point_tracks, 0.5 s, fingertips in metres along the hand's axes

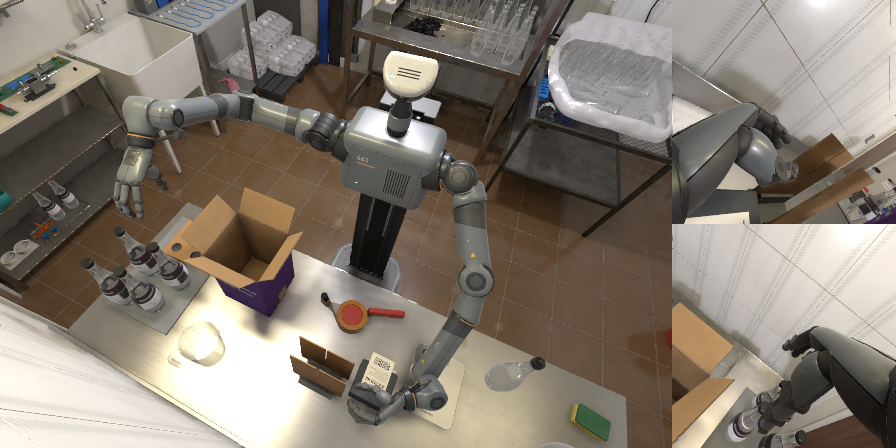R -491 -65 881, -2 72 70, -26 67 -70, 96, tips 17 -13 122, 29 106 123, 6 107 125, -18 107 121. L 55 483 933, -90 -35 26, 44 -72 54, 30, tips 17 -23 123, 25 -68 125, 6 -70 125, -15 -70 121. Base. Camera 1195, 4 -56 -83
0: (131.4, 160.2, 0.797)
1: (163.4, 185.8, 0.921)
2: (134.8, 212.8, 0.841)
3 thumb: (0.017, -0.013, 0.122)
4 index: (0.029, 0.106, 0.123)
5 middle: (0.006, 0.107, 0.125)
6 ring: (-0.018, 0.107, 0.121)
10: (395.2, 416.4, 0.902)
11: (358.2, 386.1, 0.946)
12: (351.0, 404.0, 0.919)
13 thumb: (0.017, -0.023, 0.123)
14 index: (0.025, -0.068, 0.125)
15 middle: (0.006, -0.070, 0.125)
16 ring: (-0.015, -0.070, 0.121)
base: (0.000, 0.000, 0.000)

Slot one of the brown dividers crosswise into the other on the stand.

0: (131.5, 160.0, 0.798)
1: (163.5, 185.6, 0.921)
2: (134.9, 212.6, 0.841)
4 index: (0.029, 0.106, 0.124)
10: (395.0, 416.3, 0.906)
11: (358.0, 386.8, 0.950)
12: (351.2, 403.6, 0.924)
13 thumb: (0.017, -0.024, 0.123)
14 index: (0.025, -0.069, 0.124)
15 middle: (0.006, -0.069, 0.125)
